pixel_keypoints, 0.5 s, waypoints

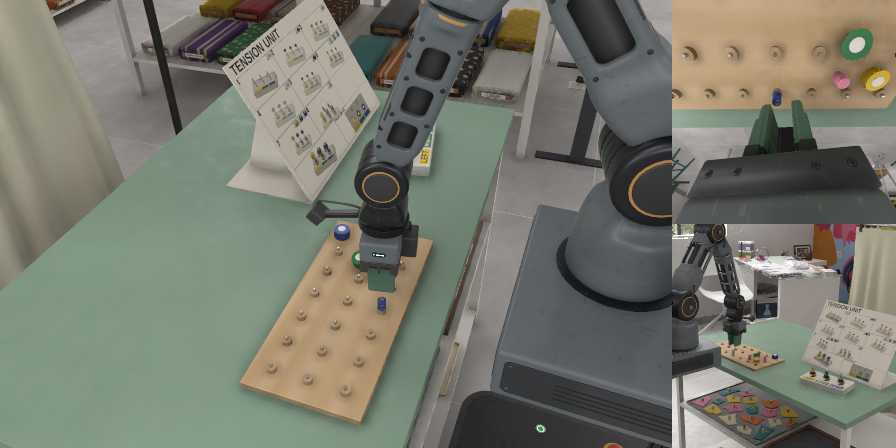R 70 78 884, 4 77 64, 19 -63 75, 21. Base. Camera 701, -4 -77 -63

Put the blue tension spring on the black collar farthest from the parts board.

R544500502542608501545579501 B500500500
